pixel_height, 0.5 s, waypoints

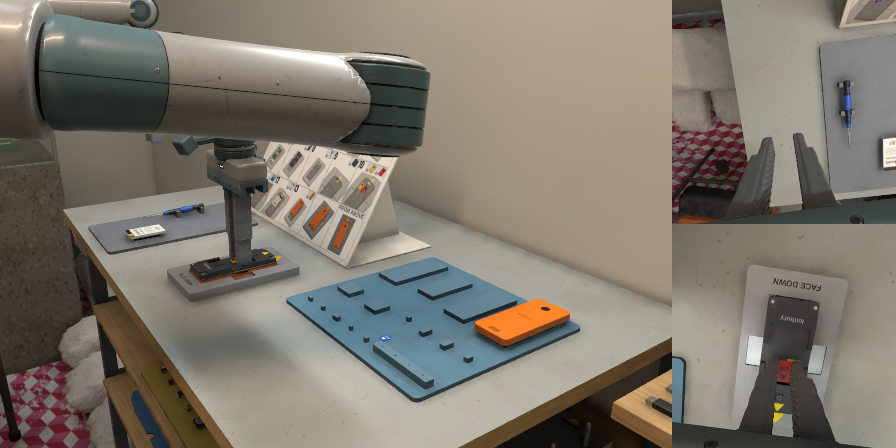R -155 365 895, 0 100 0, -55 0 83, 15. L -398 245 1283, 1 100 0, 58 -1 -82, 23. Base. Camera 402, 0 33 94, 100 0 0

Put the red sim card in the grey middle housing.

R239254037500500500510 L153135158 B500500500
